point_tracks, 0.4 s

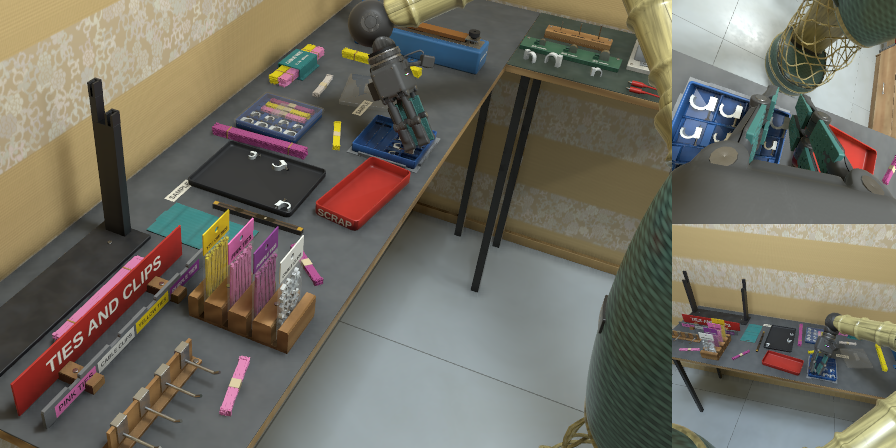R 156 -168 1540, 39 91 15, -37 30 -88, 26. Base. Camera 841, 8 -79 -60
0: (392.3, 77.4, 1.522)
1: (419.5, 133.2, 1.560)
2: (412.8, 138.2, 1.520)
base: (0.000, 0.000, 0.000)

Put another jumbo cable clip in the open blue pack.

0: (392.6, 79.7, 1.526)
1: (418.4, 136.1, 1.561)
2: (412.5, 140.3, 1.526)
